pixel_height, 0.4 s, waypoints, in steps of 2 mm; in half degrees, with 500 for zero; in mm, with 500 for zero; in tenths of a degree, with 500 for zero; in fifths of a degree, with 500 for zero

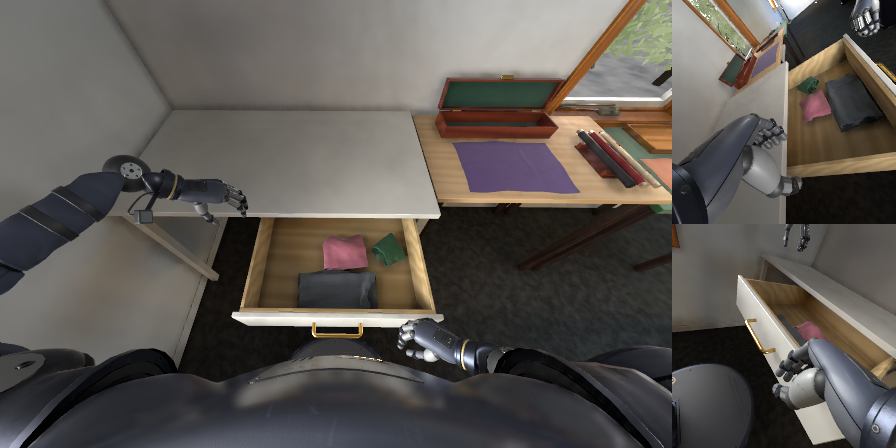R 182 657 46, -32 94 -11, -65 -13 75, 10, tips 15 34 124, 21 59 126, 4 59 125, -13 60 121, -28 62 109. L -294 505 353, 8 100 3, -94 9 -33, 60, tips 15 -9 125, 21 -84 125, 4 -84 125, -13 -85 122, -28 -87 109. Base. Head 0 57. Camera 1437, 0 84 54, 100 0 0

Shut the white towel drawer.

R400338364520522501501t500500500i500499500m500500500r500501501l500501500 L228216466500500500500t500500500i500499500m500500500r500500500l500500500 B500500500 E502500
